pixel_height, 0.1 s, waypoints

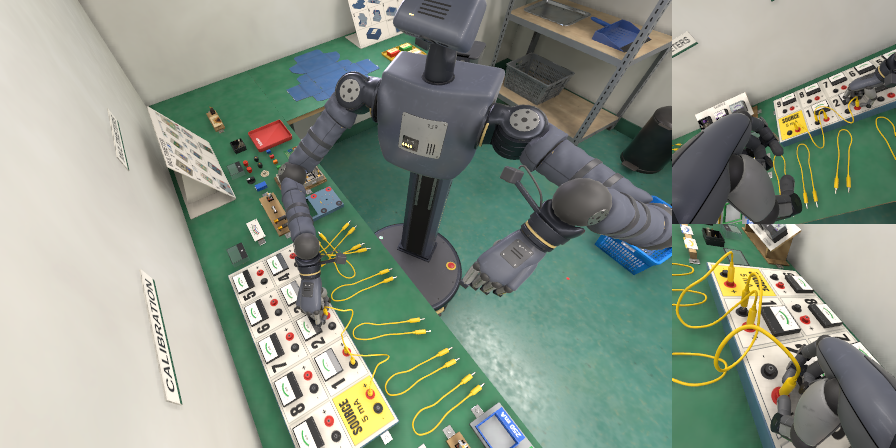R -112 923 346, 27 96 -12, -27 -5 -96, 7, tips 15 31 106, 18 60 107, 7 45 62, -10 43 56, -22 42 51. L 220 602 298, -13 98 16, 79 0 62, 13, tips 17 -27 106, 17 -67 108, 7 -43 74, -10 -40 66, -21 -39 60. Base. Camera 975, -7 81 59, 100 9 0

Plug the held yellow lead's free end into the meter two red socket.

R325314052500500500500t501500500i500502500m500499505r500500503l500500503 L474273373501501500501t500501500i500500500m500500500r500500500l500500500 B500500500
